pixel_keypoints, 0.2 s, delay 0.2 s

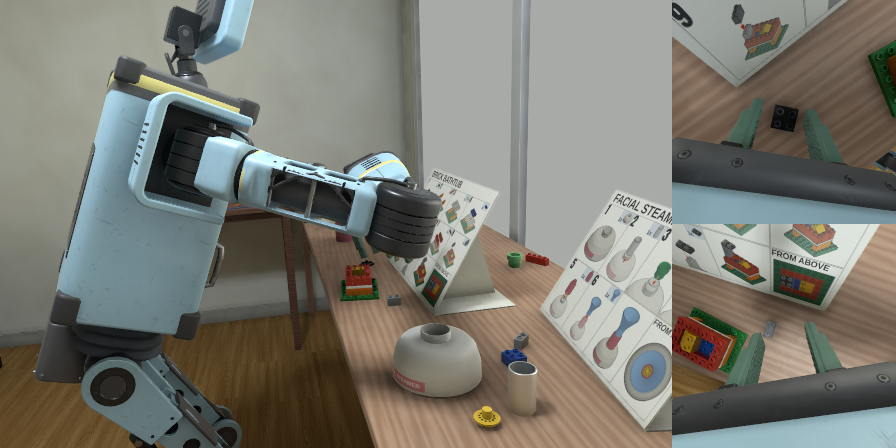R 140 67 1129, 39 80 45, 61 14 -78, 47. L 98 81 1483, 34 94 -3, -66 22 -72, 47. Base. Camera 478, -7 -97 -24

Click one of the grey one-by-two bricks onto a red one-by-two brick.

R562485471577548466593561456 L518482500 B500500500
